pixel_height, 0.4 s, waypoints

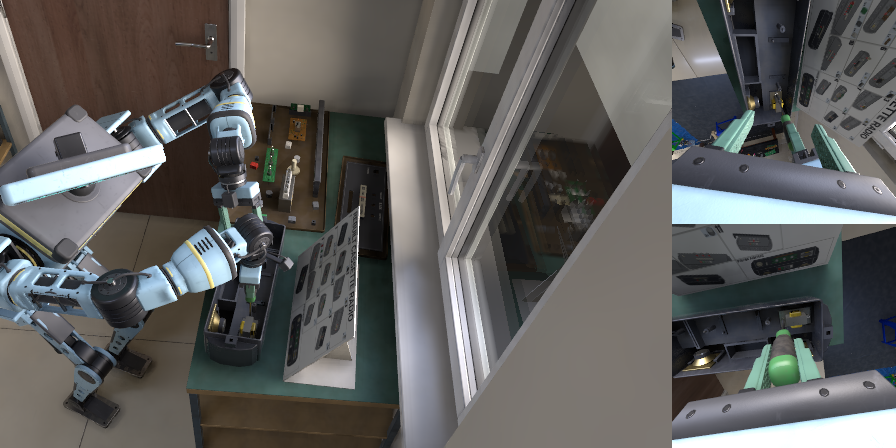R -55 1240 861, 0 100 0, -1 0 -100, 29. L -88 1173 993, 24 88 -42, 90 -36 -24, 80. Base. Camera 1461, 10 75 66, 99 -13 0

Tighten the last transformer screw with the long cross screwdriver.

R250284231500476500471 L242227289 B500500500
